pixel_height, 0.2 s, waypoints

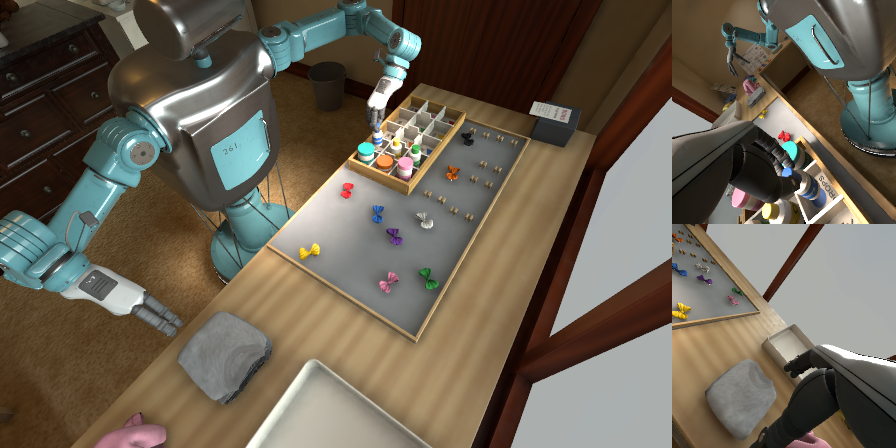R -377 551 218, 0 100 0, 90 0 -44, 96, tips 15 -12 123, 21 106 124, 4 106 125. L 84 632 831, 0 100 0, 58 0 81, 10, tips 15 -34 124, 21 -59 126, 4 -58 125. Base. Camera 763, -5 81 59, 100 7 0

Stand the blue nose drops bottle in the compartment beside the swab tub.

R150311212t500500500 L375129107500500500490t502486496i499509497m500504498 B500500500
